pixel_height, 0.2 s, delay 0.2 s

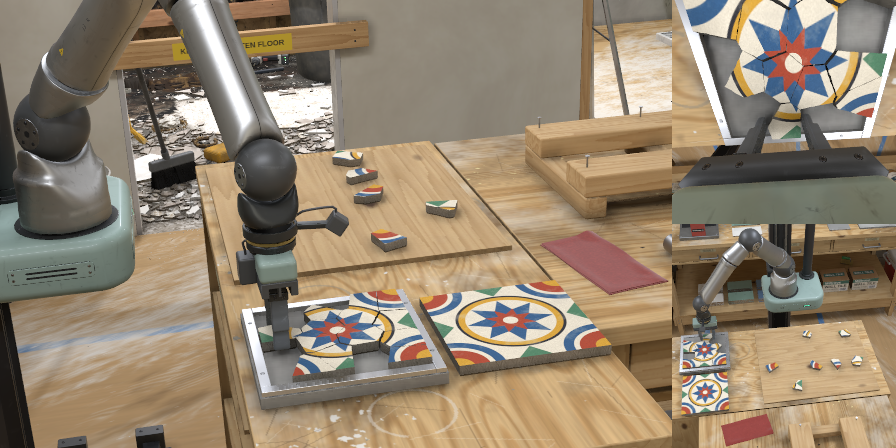R -112 684 1310, 0 100 0, 20 0 -98, 51. Base. Camera 723, -2 38 92, 100 5 0

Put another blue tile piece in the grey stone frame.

R276318053 B500500500
